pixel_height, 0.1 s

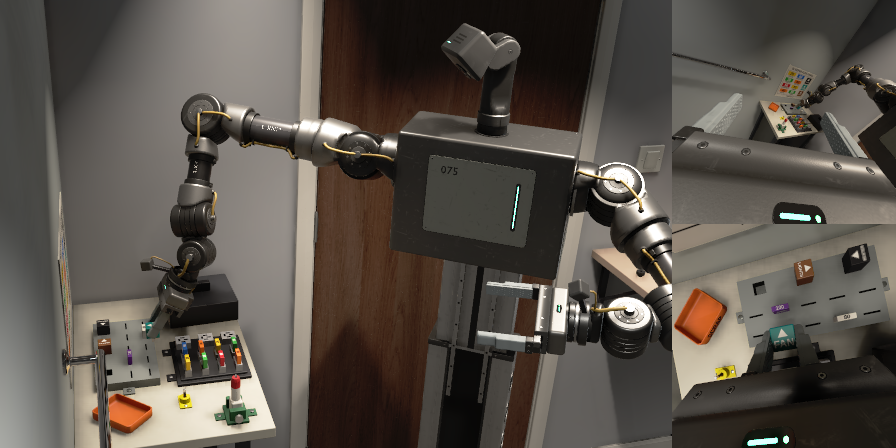R -375 1008 1652, -48 86 -14, -28 0 96, 29. L 276 656 1164, -96 7 27, 25 -23 94, 110. Base. Camera 1108, 2 40 92, 100 -5 0

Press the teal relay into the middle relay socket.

R172321100500500500471 L489312452
